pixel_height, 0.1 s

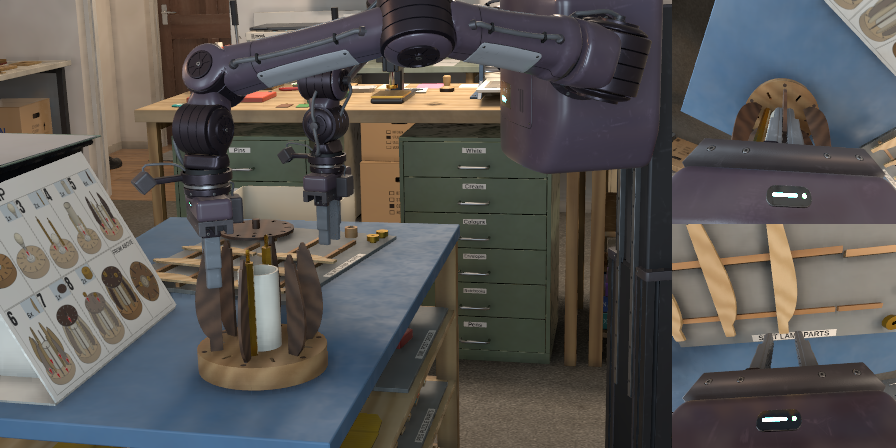R -30 507 1986, -1 100 0, 43 0 90, 31. L -185 434 1486, 0 100 0, -27 0 96, 4. Base. Camera 574, -1 24 97, 100 4 0

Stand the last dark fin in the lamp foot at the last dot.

R328235067500500500500 L212282133500500500496 B500500500
